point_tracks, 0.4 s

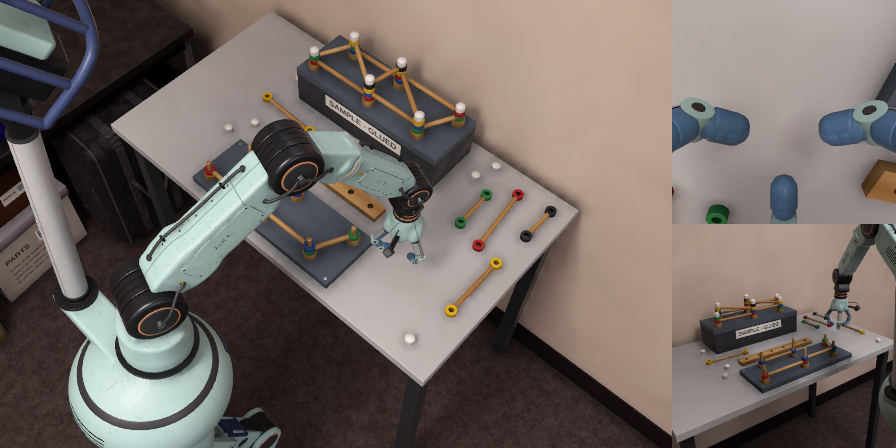R 154 56 1764, 1 54 84, -55 -70 46, 46, tips 0 -31 132, 27 16 133, -27 15 133. Base. Camera 1576, -1 -55 -83
0: (404.7, 219.0, 1.663)
1: (409.6, 257.3, 1.749)
2: (393.0, 237.0, 1.779)
3: (0.000, -0.031, 0.132)
4: (0.027, 0.016, 0.133)
5: (-0.027, 0.015, 0.133)
base: (0.000, 0.000, 0.000)

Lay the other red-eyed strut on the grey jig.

0: (413.5, 225.2, 1.665)
1: (419.7, 262.3, 1.752)
2: (400.6, 243.5, 1.780)
3: (0.000, -0.032, 0.133)
5: (-0.027, 0.015, 0.132)
